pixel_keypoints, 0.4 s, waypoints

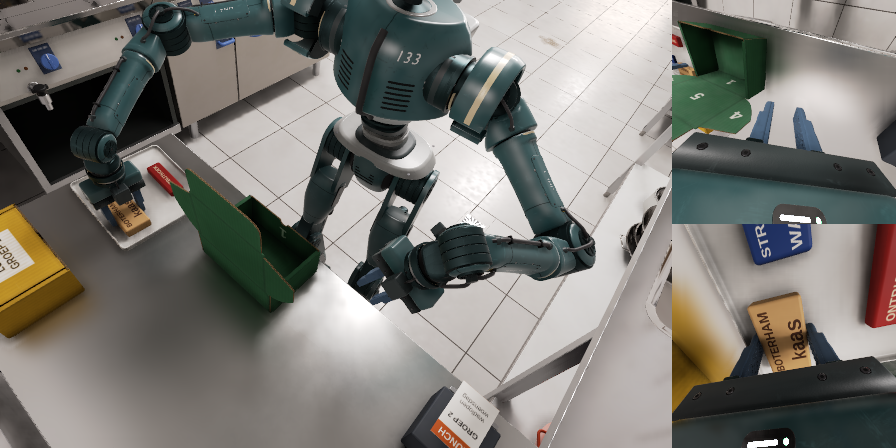R -484 -26 929, -12 60 79, 70 -52 49, 58. L 62 114 703, -54 37 76, 58 82 1, 29. Base. Camera 806, 13 -59 -79

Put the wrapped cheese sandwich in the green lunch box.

R272423490275490493305466489 B500500500
